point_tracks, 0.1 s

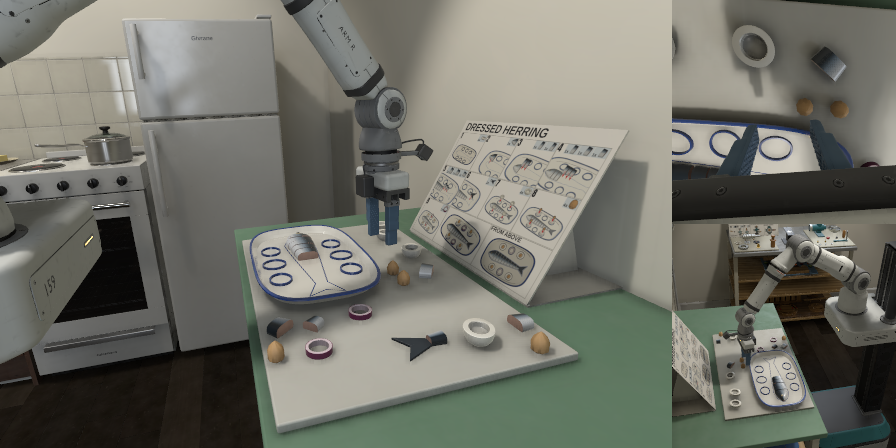R 86 17 763, 5 95 30, 42 25 -87, 53. Camera 327, -4 -96 -29
0: (380.3, 168.5, 0.727)
1: (371.4, 227.2, 0.795)
2: (391.7, 237.9, 0.731)

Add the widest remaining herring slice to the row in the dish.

0: (405.2, 174.2, 0.714)
1: (401.3, 232.6, 0.785)
2: (409.1, 245.8, 0.715)
